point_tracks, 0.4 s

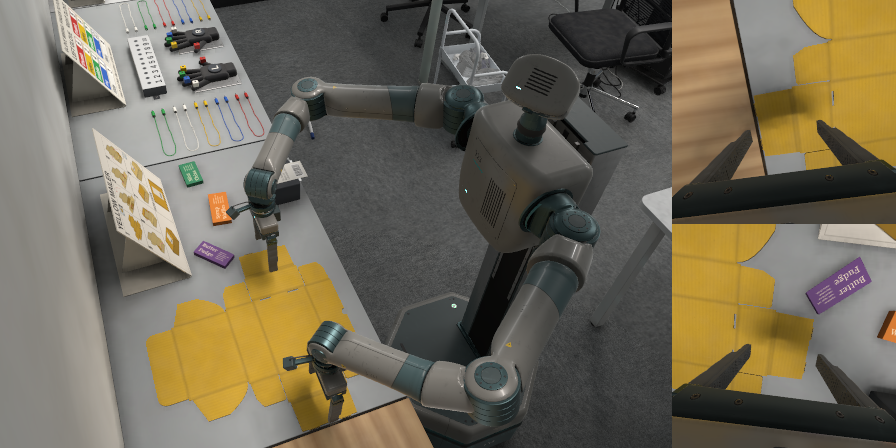R -200 77 1745, -3 69 72, -37 -67 64, 120. L -30 406 1467, -6 62 78, -37 -74 56, 119. Base. Camera 1427, 4 -66 -75
0: (262.7, 220.8, 1.658)
1: (272.7, 267.7, 1.700)
2: (258.0, 233.3, 1.789)
10: (324.9, 370.2, 1.373)
11: (312.2, 366.6, 1.506)
12: (333.0, 418.4, 1.428)
base: (0.000, 0.000, 0.000)

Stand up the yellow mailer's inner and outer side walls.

0: (263.4, 231.8, 1.689)
1: (273.4, 277.7, 1.730)
2: (258.9, 243.6, 1.820)
10: (323.6, 377.2, 1.409)
11: (311.3, 373.1, 1.541)
12: (331.6, 424.0, 1.463)
